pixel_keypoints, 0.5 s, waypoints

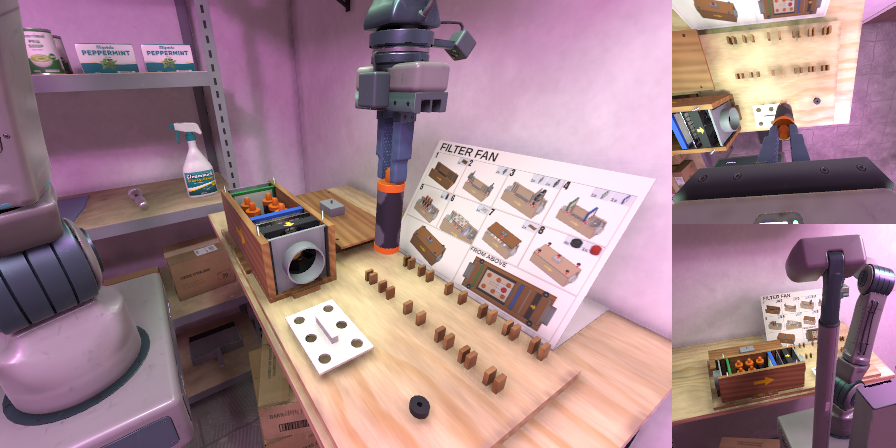R 72 -69 398, 0 92 40, 49 35 -80, 15. Base. Camera 416, -4 -90 -42

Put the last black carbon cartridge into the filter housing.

R466273834463387774468389814 B500500500
